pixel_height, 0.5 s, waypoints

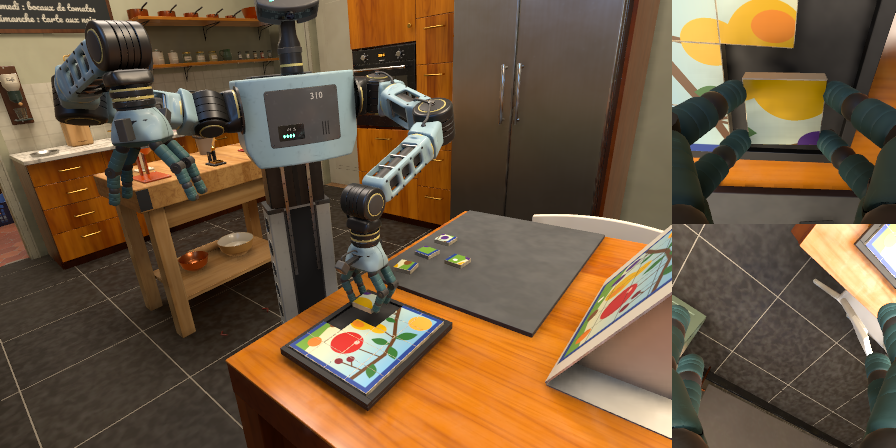R -308 161 625, 0 100 1, 100 0 -7, 112, tips 19 -66 131, 19 66 131, -19 66 131, -19 -66 131. L 32 463 736, 0 100 2, -76 -1 65, 45, tips 19 31 130, 19 -30 131, -19 -30 131, -19 31 131. Base. Camera 526, -3 36 93, 100 9 0

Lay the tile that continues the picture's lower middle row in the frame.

R158191366500500500500i500500500m500500500r500500500 L366300060498507500485t500493499i500513497m500513497r500487497 B500500500
